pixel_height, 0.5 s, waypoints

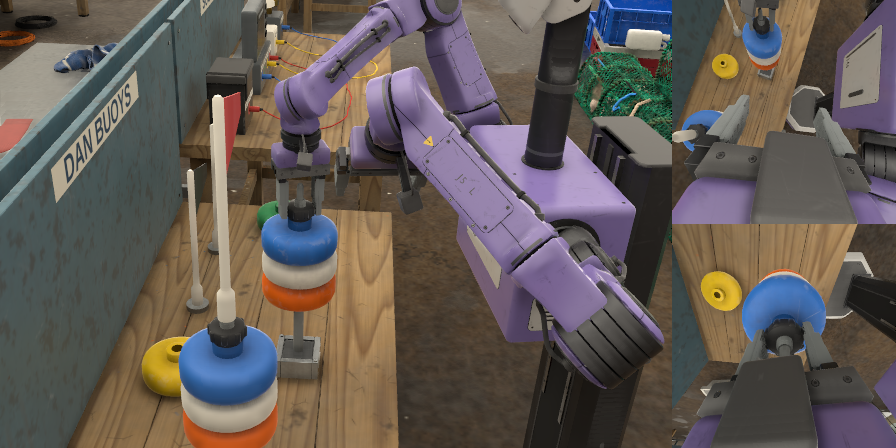R -43 668 1260, 0 100 0, 96 0 29, 52. L 75 481 988, -5 78 62, 100 0 9, 94. Base. Camera 1027, 2 48 87, 100 -3 0

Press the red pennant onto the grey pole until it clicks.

R299204366501501500542 L377182546 B500500500
